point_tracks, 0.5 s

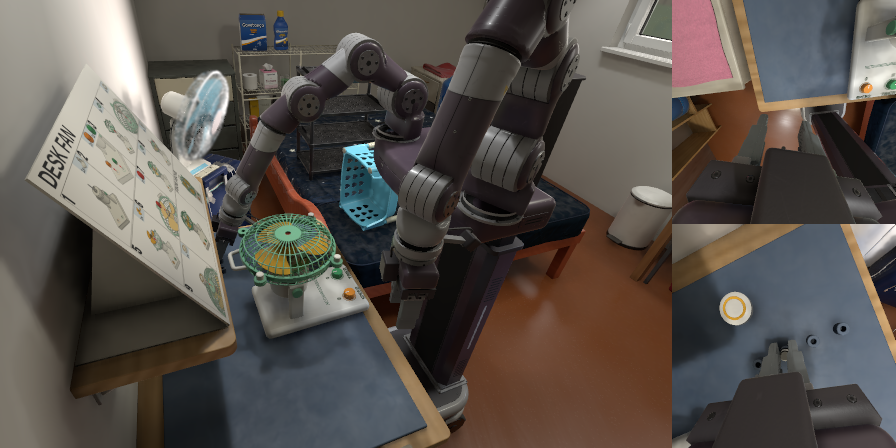R -335 81 1069, -42 76 49, -13 -59 80, 14. L 110 140 622, -5 81 59, -7 -59 80, 45. Base. Camera 754, 6 -81 -58
0: (229.4, 219.2, 1.010)
1: (216.6, 255.4, 1.055)
2: (218.0, 247.7, 1.082)
10: (414.0, 252.6, 0.551)
11: (397.3, 293.2, 0.648)
12: (405.6, 323.4, 0.596)
base: (0.000, 0.000, 0.000)

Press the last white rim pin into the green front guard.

0: (235.6, 196.3, 0.956)
1: (222.0, 232.9, 1.010)
2: (223.6, 228.5, 1.027)
10: (414.1, 252.5, 0.551)
11: (397.4, 293.2, 0.648)
12: (405.7, 323.4, 0.596)
